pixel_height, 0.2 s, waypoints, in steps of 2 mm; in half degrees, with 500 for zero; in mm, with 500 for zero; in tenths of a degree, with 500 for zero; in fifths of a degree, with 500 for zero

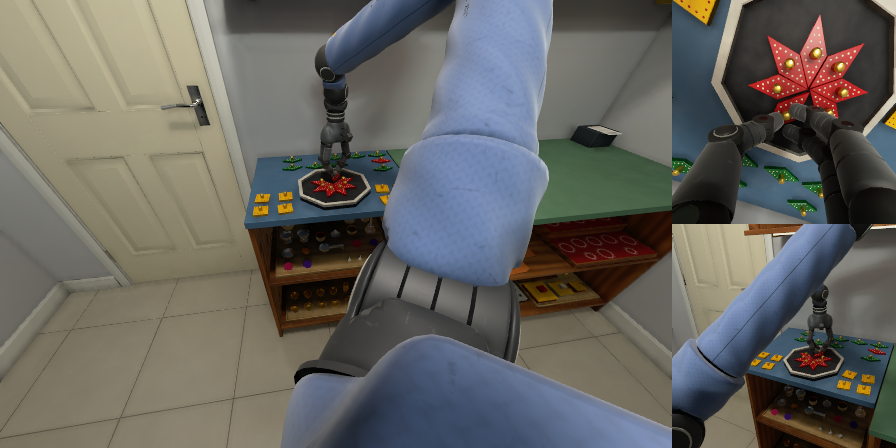R -3 434 858, -1 100 0, -84 -1 -54, 1, tips 0 -12 177, 15 15 179, -15 9 177. Base. Head -64 39. Camera 1271, 0 63 77, 100 0 0

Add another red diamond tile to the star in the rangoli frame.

R334168418500503500499t500504499i500494498m500500500 B500500500
